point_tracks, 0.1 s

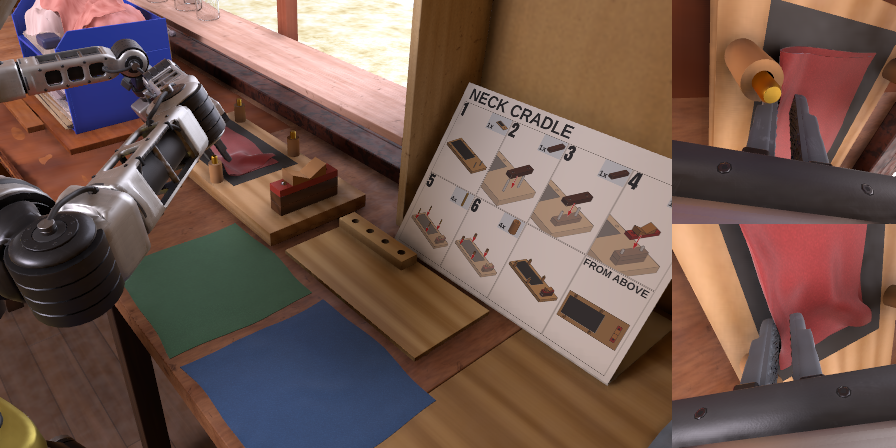R -232 -131 1222, 34 59 73, 71 -68 21, 12. L -329 -200 1324, 35 58 73, 70 -68 21, 12. Base. Camera 1517, 1 -83 -56
0: (189.7, 115.8, 1.134)
1: (214.4, 163.5, 1.219)
2: (226.3, 153.1, 1.225)
10: (154.2, 91.1, 1.236)
11: (190.7, 127.0, 1.328)
12: (179.6, 136.6, 1.321)
base: (0.000, 0.000, 0.000)

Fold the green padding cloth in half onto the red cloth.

0: (189.7, 115.8, 1.134)
1: (212.6, 165.1, 1.217)
2: (228.1, 151.6, 1.226)
10: (154.2, 91.0, 1.236)
11: (192.4, 125.5, 1.329)
12: (177.9, 138.0, 1.320)
